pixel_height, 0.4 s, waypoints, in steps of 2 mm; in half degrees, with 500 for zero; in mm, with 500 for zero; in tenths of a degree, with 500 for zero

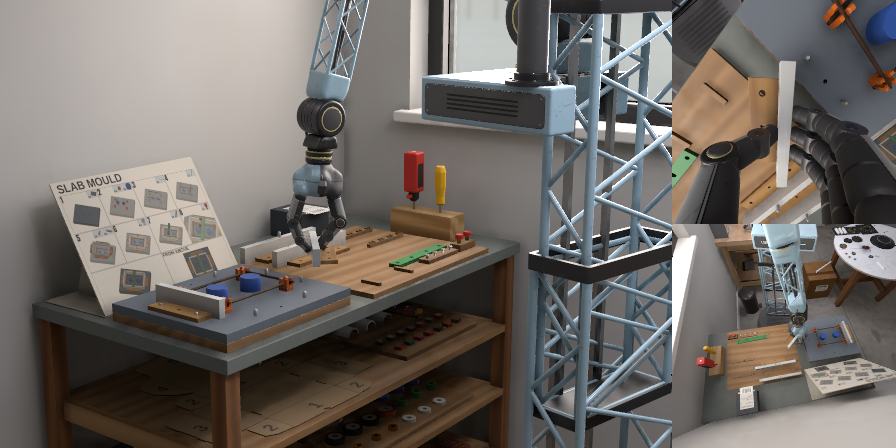R -51 576 2306, -6 100 -2, -100 -6 -7, 10, tips 0 -17 175, 30 15 178, 0 16 177, -30 16 178. Base. Camera 1543, 0 23 97, 100 1 0

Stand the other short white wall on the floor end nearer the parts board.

R293243486500447502490t500525487i500486494m500486494r500485494 B500500500
